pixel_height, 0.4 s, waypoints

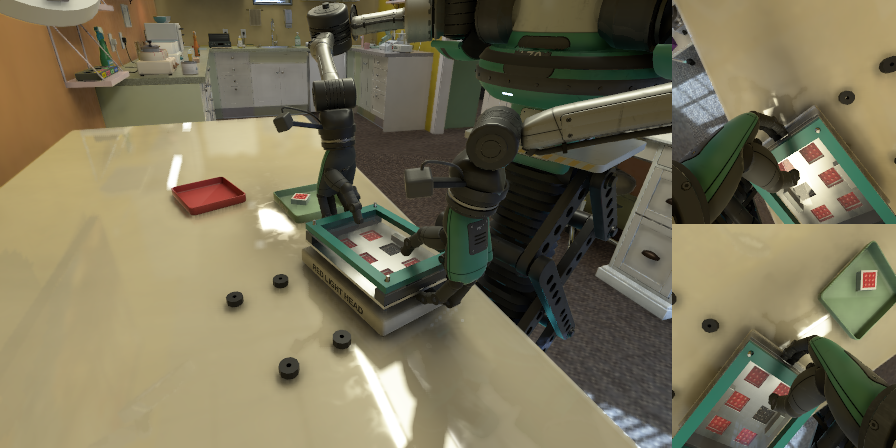R 25 314 584, 41 68 -60, -39 73 56, 50, tips 15 15 124, 24 80 125, 6 80 125, -10 40 66, -22 39 60. L 120 313 442, -39 68 62, -38 -73 57, 50, tips 15 -15 124, 24 -80 126, 6 -80 125, -10 -40 66, -22 -39 59. Base. Camera 380, 0 47 88, 100 -1 0

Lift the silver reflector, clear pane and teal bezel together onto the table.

R348224065500500500495t500506500i500499500m500501500r500500500l500500500 L417271065500500500494t500494500i500500499m500501500r500500500l500500501 B500500500
